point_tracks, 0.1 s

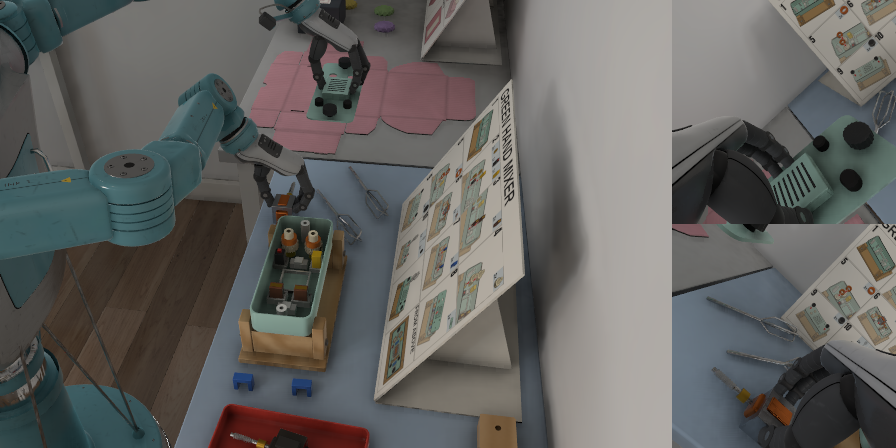R -90 -39 1166, 1 76 65, 99 10 -12, 30, tips 15 25 124, 23 70 125, 6 70 125. L 3 -261 1257, 2 78 63, -99 -8 13, 41, tips 15 -19 124, 25 -75 126, 6 -76 126. Base. Camera 768, -1 -76 -65
0: (278.5, 141.9, 1.087)
1: (268.8, 198.8, 1.169)
2: (297.1, 201.4, 1.163)
3: (0.015, 0.025, 0.124)
4: (0.023, 0.070, 0.125)
5: (0.006, 0.070, 0.125)
10: (335.1, 20.2, 1.182)
11: (320.2, 81.7, 1.261)
12: (353.0, 83.3, 1.253)
13: (0.015, -0.019, 0.124)
14: (0.025, -0.075, 0.126)
15: (0.006, -0.076, 0.126)
base: (0.000, 0.000, 0.000)

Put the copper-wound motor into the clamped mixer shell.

0: (277.4, 128.1, 1.070)
1: (271.9, 187.2, 1.151)
2: (292.0, 189.1, 1.147)
3: (0.018, 0.057, 0.112)
4: (0.022, 0.053, 0.120)
5: (0.005, 0.053, 0.119)
10: (335.0, 20.0, 1.181)
11: (324.0, 81.7, 1.260)
12: (349.0, 83.0, 1.254)
13: (0.018, -0.058, 0.110)
14: (0.022, -0.055, 0.121)
15: (0.005, -0.056, 0.118)
